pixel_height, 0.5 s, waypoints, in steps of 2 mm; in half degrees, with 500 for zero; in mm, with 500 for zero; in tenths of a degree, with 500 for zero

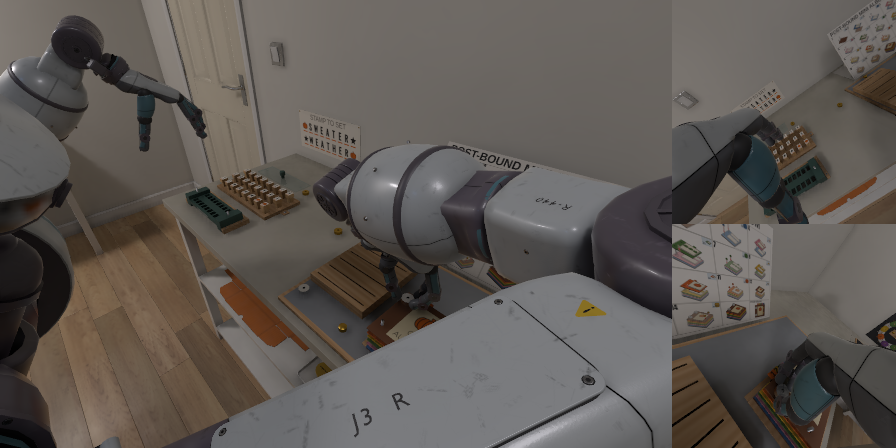R 126 479 464, 2 100 -1, 91 -3 -42, 18, tips 21 39 152, 35 78 154, 9 76 154. L -423 270 823, 0 100 0, -76 0 -65, 119, tips 21 14 152, 30 -130 154, 6 -130 154. Base. Camera 1353, -2 55 83, 100 3 0

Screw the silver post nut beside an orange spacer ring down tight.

R406292441500386500515t500492501i500507500m500509501 L173137542
